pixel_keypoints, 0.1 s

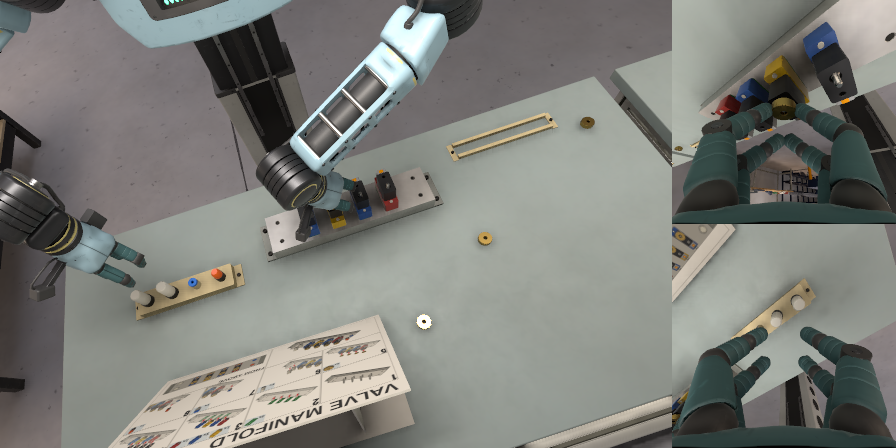R -369 76 685, 14 43 89, -93 -26 27, 33, tips 18 -24 131, 19 25 131, -19 25 131, -19 -24 131. L -5 -59 751, 27 1 96, -93 -25 26, 20, tips 19 18 130, 19 -19 131, -19 -6 127, -19 7 127. Base. Camera 763, -14 -43 -89

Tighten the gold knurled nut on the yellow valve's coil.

R237524500i500499500m500500500r500500500 L465432512496448495504461495t500490497i500514495m500502499r500497498 B500500500
